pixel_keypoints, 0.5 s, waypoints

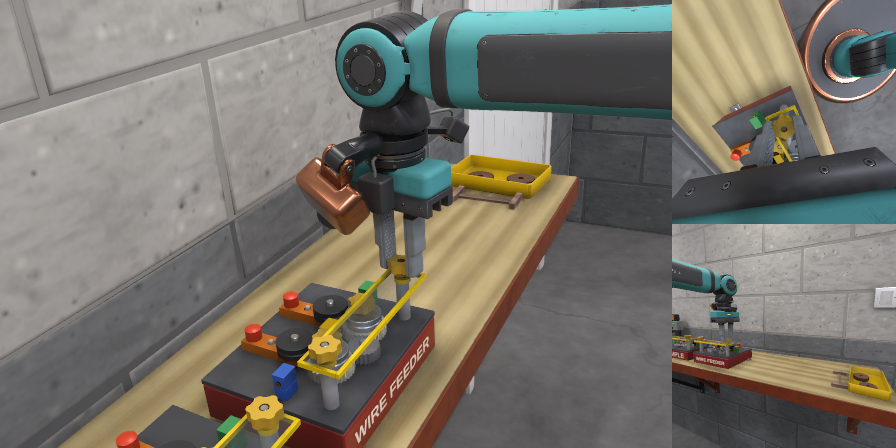R 74 41 709, 10 90 42, 74 22 -64, 26. Camera 1350, -9 -90 -42

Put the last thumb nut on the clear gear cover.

R559405500566549491561561510
